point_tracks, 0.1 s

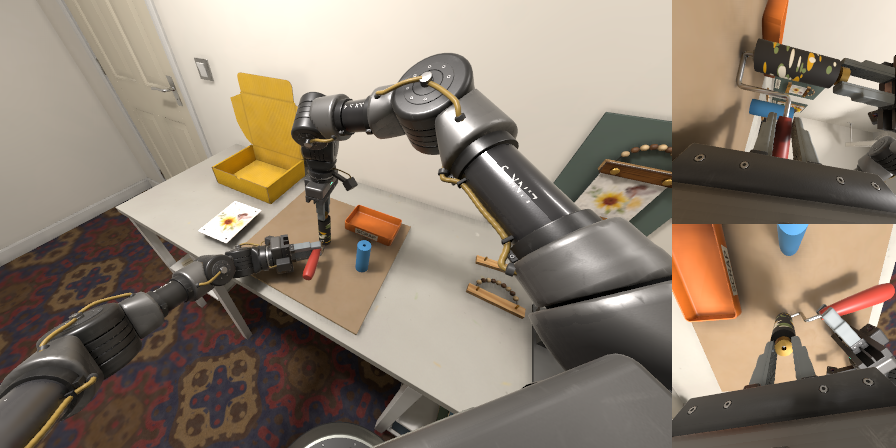R -36 -32 703, -1 72 69, -36 65 -67, 22. L -55 72 695, 98 -15 16, 0 -72 -69, 22. Base. Head -16 44. Camera 1413, 0 -72 -69
0: (321.2, 176.2, 0.619)
1: (325.5, 207.4, 0.717)
2: (319.7, 216.4, 0.688)
10: (272.9, 255.5, 0.676)
11: (315.4, 243.3, 0.681)
12: (316.1, 252.8, 0.710)
base: (0.000, 0.000, 0.000)
head: (-0.277, 0.768)

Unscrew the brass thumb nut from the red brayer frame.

0: (321.2, 176.2, 0.620)
1: (322.1, 208.7, 0.713)
2: (323.3, 215.2, 0.693)
10: (272.8, 255.5, 0.676)
11: (315.5, 246.0, 0.688)
12: (315.9, 250.5, 0.702)
